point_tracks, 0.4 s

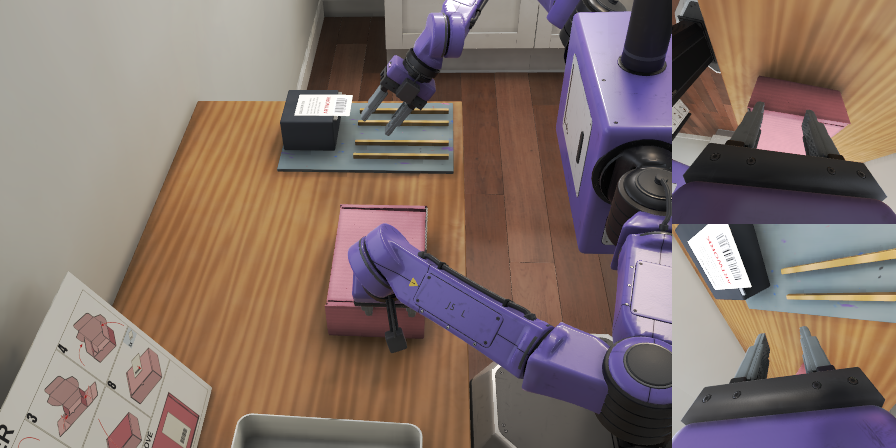R 83 -202 1471, -54 66 52, 84 47 27, 44. L 83 125 1158, 11 38 92, -99 -2 12, 54. Base. Camera 980, -7 -73 -68
0: (414.2, 72.0, 1.409)
1: (363.8, 110.9, 1.463)
2: (391.0, 127.8, 1.480)
10: (386.0, 280.5, 1.047)
11: (365.2, 303.7, 1.162)
12: (413.8, 305.3, 1.153)
base: (0.000, 0.000, 0.000)

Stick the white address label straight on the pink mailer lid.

0: (410.9, 60.7, 1.488)
1: (356.9, 87.1, 1.539)
2: (379.3, 106.3, 1.566)
10: (385.5, 290.3, 1.057)
11: (364.5, 312.0, 1.172)
12: (412.8, 313.8, 1.163)
